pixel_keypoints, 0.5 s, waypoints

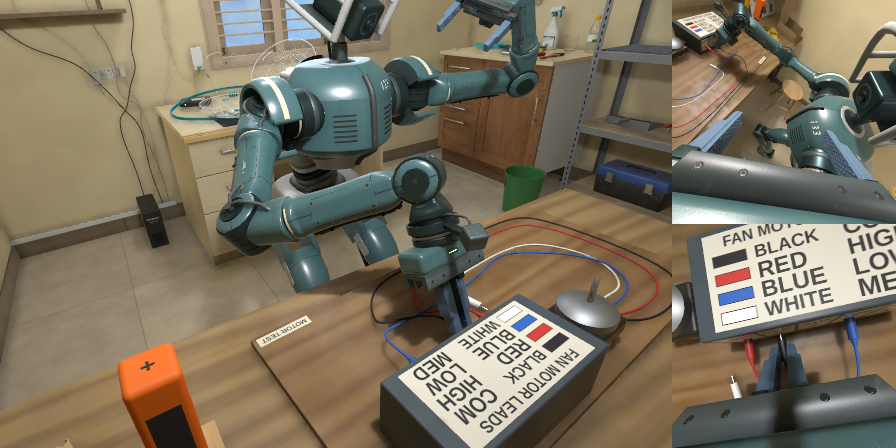R 171 137 557, 29 95 13, -82 31 -49, 10. L 280 -413 873, -66 74 -13, -71 -55 43, 110. Base. Camera 460, -4 -87 -49

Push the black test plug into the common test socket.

R606529484633647480622657488 B500500500
